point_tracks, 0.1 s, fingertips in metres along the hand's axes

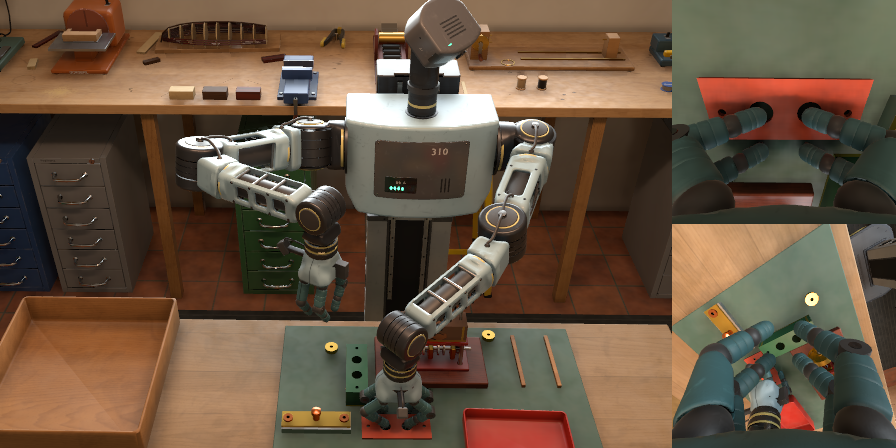R -27 156 1461, 0 81 58, 50 -50 71, 18, tips 19 -17 131, 19 17 131, -19 16 131, -19 -16 131. L 113 372 1463, -1 82 58, -100 -1 0, 27, tips 19 22 109, 19 -21 109, -19 -21 109, -19 21 109. Base. Camera 2026, 0 -81 -59
0: (320.3, 255.6, 1.392)
1: (315.7, 311.7, 1.448)
2: (325.9, 300.1, 1.475)
3 thumb: (0.019, -0.017, 0.131)
4 index: (0.019, 0.017, 0.131)
5 middle: (-0.019, 0.016, 0.131)
6 ring: (-0.019, -0.016, 0.131)
10: (398.2, 375.7, 1.394)
11: (382.5, 420.4, 1.463)
12: (407.3, 420.5, 1.463)
13 thumb: (0.019, 0.022, 0.109)
14 index: (0.019, -0.021, 0.109)
15 middle: (-0.019, -0.021, 0.109)
16 ring: (-0.019, 0.021, 0.109)
base: (0.000, 0.000, 0.000)

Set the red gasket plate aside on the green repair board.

0: (320.3, 255.5, 1.392)
1: (315.7, 311.7, 1.448)
2: (325.9, 300.1, 1.475)
5 middle: (-0.019, 0.017, 0.131)
6 ring: (-0.019, -0.017, 0.131)
10: (398.0, 376.6, 1.395)
11: (382.4, 421.3, 1.464)
12: (407.1, 421.4, 1.465)
14 index: (0.019, -0.022, 0.109)
15 middle: (-0.019, -0.022, 0.109)
16 ring: (-0.019, 0.022, 0.109)
